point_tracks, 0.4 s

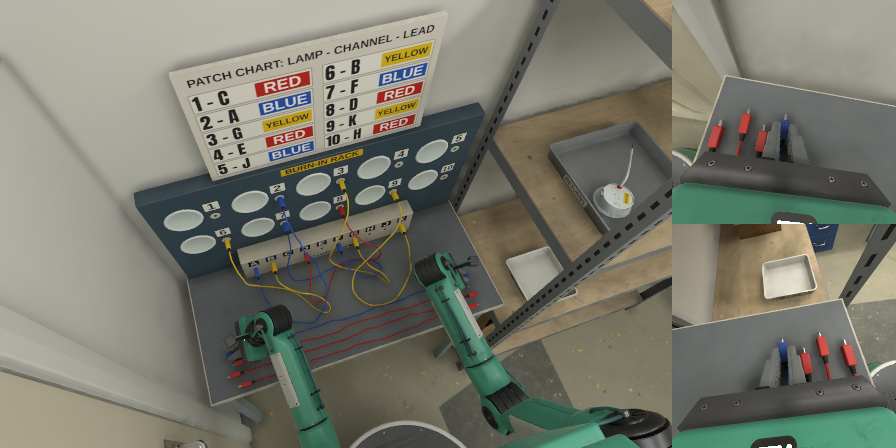R 372 156 1323, 60 18 78, 33 83 -45, 11. L -279 348 1214, -61 54 58, -31 -84 44, 11. Base. Camera 2031, 1 -48 -88
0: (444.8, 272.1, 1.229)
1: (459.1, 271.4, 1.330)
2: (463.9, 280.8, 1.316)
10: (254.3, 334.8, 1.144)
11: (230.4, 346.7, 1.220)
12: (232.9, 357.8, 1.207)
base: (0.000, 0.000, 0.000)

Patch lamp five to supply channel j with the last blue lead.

0: (445.9, 273.2, 1.202)
1: (459.4, 267.8, 1.304)
2: (463.0, 273.9, 1.297)
10: (258.6, 336.0, 1.102)
11: (232.2, 343.9, 1.180)
12: (233.1, 351.6, 1.172)
